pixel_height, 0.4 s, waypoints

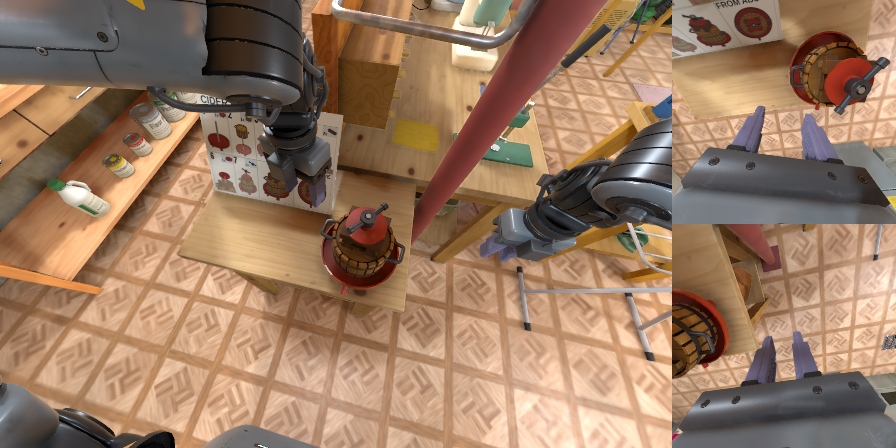R 331 441 163, 0 100 0, 97 0 -24, 26. L -59 346 249, 0 100 0, 84 0 -54, 52. Base. Camera 645, 0 89 46, 100 0 0

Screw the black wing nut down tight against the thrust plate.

done
